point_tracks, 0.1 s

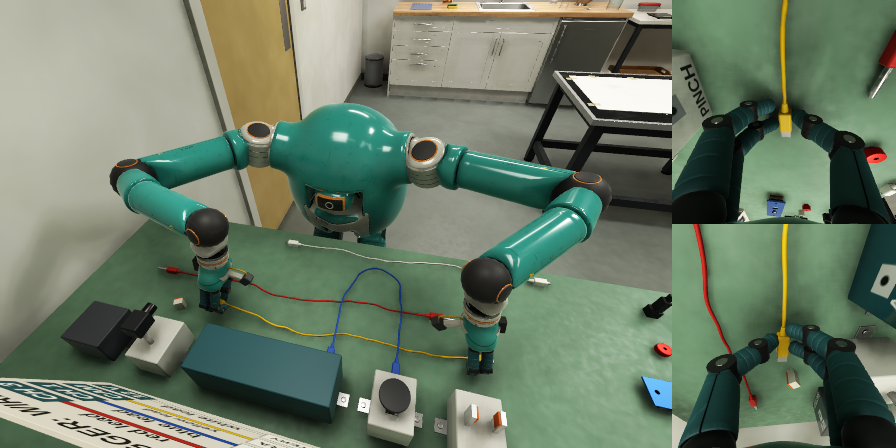R -268 179 712, -15 74 66, -21 63 -75, 7, tips 0 -14 145, 12 9 146, -12 12 147. L 284 270 621, 20 78 60, 20 -63 75, 15, tips 0 17 145, 12 -17 147, -12 -12 147. Base. Camera 1499, -3 -73 -68
0: (214.2, 266.7, 0.633)
1: (222.9, 295.1, 0.722)
2: (217.1, 304.6, 0.702)
3: (0.000, -0.014, 0.145)
4: (0.012, 0.009, 0.146)
5: (-0.012, 0.012, 0.147)
10: (478.8, 321.5, 0.549)
11: (473.1, 347.8, 0.634)
12: (475.5, 364.1, 0.608)
13: (0.000, 0.017, 0.145)
14: (0.012, -0.017, 0.147)
15: (-0.012, -0.012, 0.147)
base: (0.000, 0.000, 0.000)

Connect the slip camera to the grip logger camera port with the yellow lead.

0: (214.3, 266.9, 0.633)
1: (222.2, 296.5, 0.719)
2: (218.0, 303.5, 0.704)
3: (0.000, 0.005, 0.137)
4: (0.012, -0.005, 0.140)
5: (-0.012, -0.004, 0.140)
10: (478.2, 322.5, 0.552)
11: (472.8, 348.9, 0.636)
12: (474.8, 363.6, 0.613)
13: (0.000, 0.018, 0.145)
14: (0.012, -0.012, 0.147)
15: (-0.012, -0.012, 0.146)
